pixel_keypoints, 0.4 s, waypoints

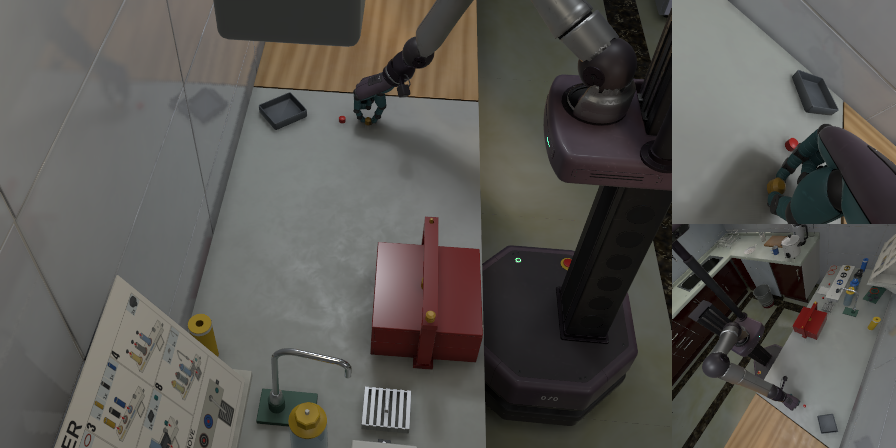R 83 -275 1994, 0 65 76, -99 -8 7, 5, tips 15 32 124, 16 60 125, 6 44 68, -10 40 60, -21 40 55. Base. Camera 1363, 0 -65 -76

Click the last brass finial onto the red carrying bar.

R532259466534317468527317467t501510497i501490497m500500497r500501497l500501498 B500500500
